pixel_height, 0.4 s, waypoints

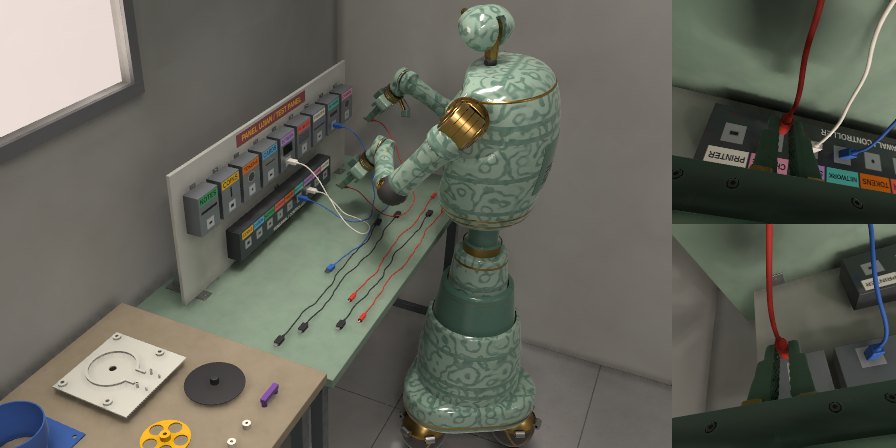R 126 1034 2488, -55 77 32, -49 1 -87, 12. L 29 1191 2271, -61 75 25, -38 -1 -92, 12. Base. Camera 1290, 0 51 86, 100 0 0

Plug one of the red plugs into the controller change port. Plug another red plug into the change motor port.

R358114259500494501488 L329181096501507499488 B500500500
